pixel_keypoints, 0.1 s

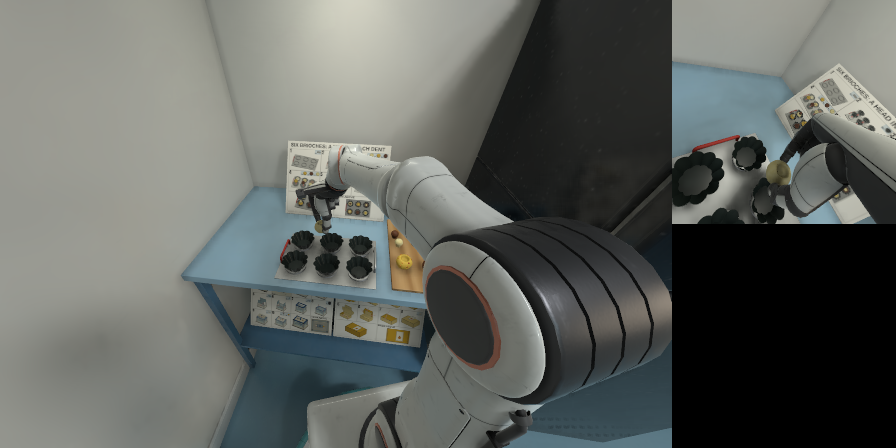R -49 -2 757, 1 78 62, -43 -56 71, 23, tips 21 35 176, 22 96 178, 9 63 92, -14 60 82, -31 59 74. Base. Head -10 39. Camera 1441, 0 -78 -63

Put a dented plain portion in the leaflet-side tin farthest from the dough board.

R470452505473501513470493499t501504499i500495499m500500500r500500500l501499500
